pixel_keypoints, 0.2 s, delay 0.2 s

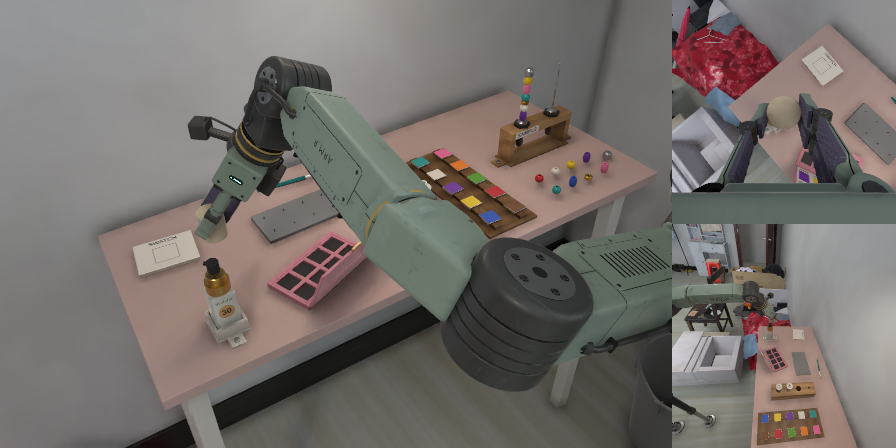R -173 -10 859, -50 58 64, 23 -62 75, 37. Base. Camera 728, -7 -78 -63

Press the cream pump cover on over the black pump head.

R407437504369524518374510486 B500500500
